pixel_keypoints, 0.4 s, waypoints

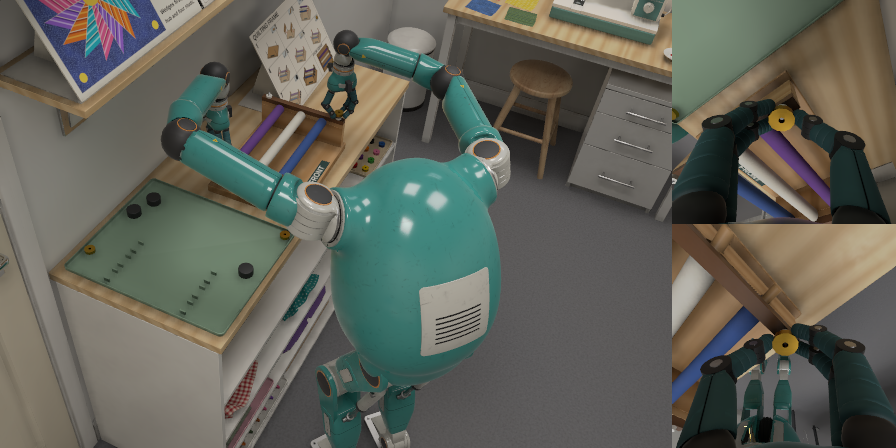R 7 -331 2140, -9 71 70, 88 -28 39, 18, tips 0 -18 145, 12 16 146, -12 17 147. L -325 -205 1973, -8 72 69, -50 -63 59, 17, tips 0 17 145, 12 -17 146, -12 -17 146. Base. Camera 1403, 8 -71 -70

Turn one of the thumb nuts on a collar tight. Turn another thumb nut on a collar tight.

R505281500498330505505334495t500511496i500493498m500487495 L381334500384384498381391501t500489496i500509497m500508497 B500500500
